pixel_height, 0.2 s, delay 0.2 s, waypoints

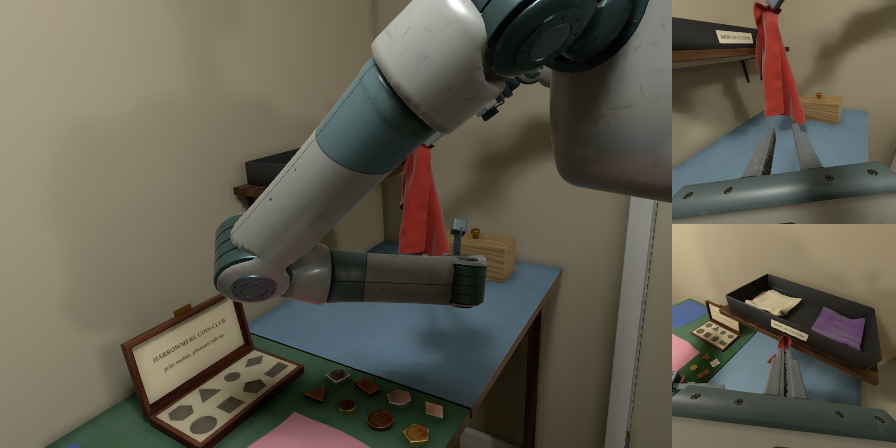R 203 165 1137, -79 58 20, 24 0 97, 2. L 181 395 964, 2 24 97, 100 0 -2, 31. Base. Camera 589, -2 30 95, 100 8 0

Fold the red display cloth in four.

R427129447500500500499 L435249216 B500500500
